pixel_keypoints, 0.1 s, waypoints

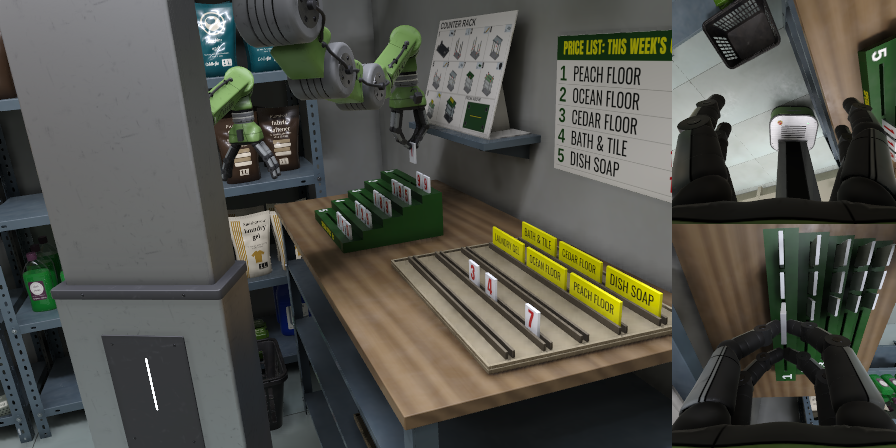R 198 -217 1494, 9 95 28, -96 16 -21, 1, tips 19 -8 147, 18 8 147, -18 4 146, -18 -7 146. L -243 -143 1599, 9 95 31, 98 -2 -21, 126, tips 18 74 147, 18 -74 147, -18 -74 147, -18 74 147. Base. Camera 503, -9 -95 -31

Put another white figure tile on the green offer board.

R570327509575393510570395511t500510495i500485493m500487493r500513494 L409362499439423499391426499 B500501500
